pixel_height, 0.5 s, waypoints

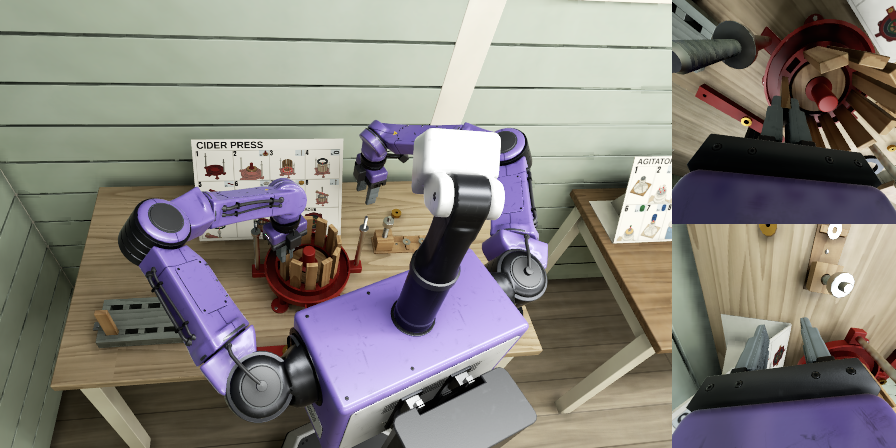R 184 1034 952, 0 100 0, 43 0 -90, 45. L -33 1010 709, 0 100 0, 80 0 60, 11. Base. Camera 1198, 7 78 63, 100 -9 0

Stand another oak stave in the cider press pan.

R365192163 L284256175500500500489 B500500500
